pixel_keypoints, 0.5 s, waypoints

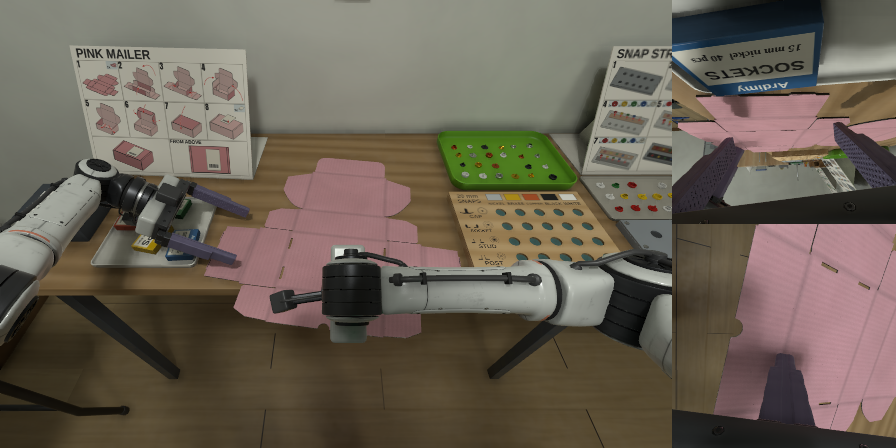R 17 129 585, 0 23 97, 0 -97 23, 0. L -207 18 659, 85 37 37, -1 -70 71, 124. Base. Head 0 49. Camera 1350, 0 -66 -75

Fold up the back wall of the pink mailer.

R510601500508613499508592501 L343496520407492518393568522
